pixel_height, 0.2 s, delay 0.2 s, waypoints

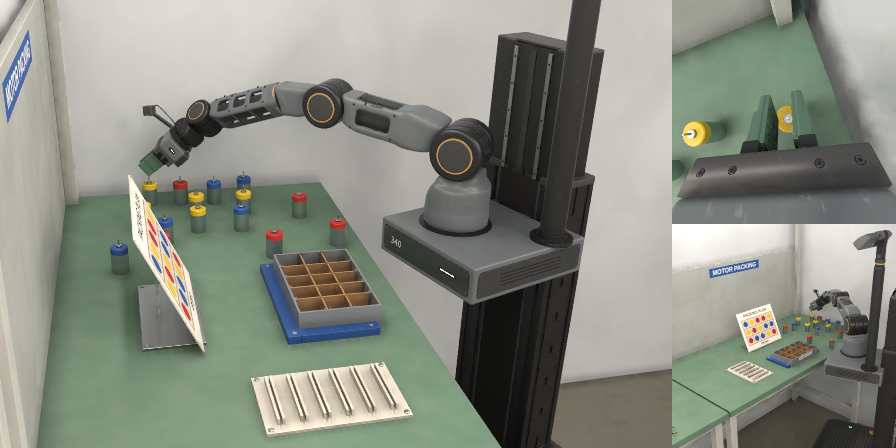R -440 668 1878, -76 64 -5, -7 -1 100, 18. Base. Camera 770, 1 40 92, 100 -3 0

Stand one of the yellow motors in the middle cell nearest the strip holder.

R147172084500500500500 B500500499
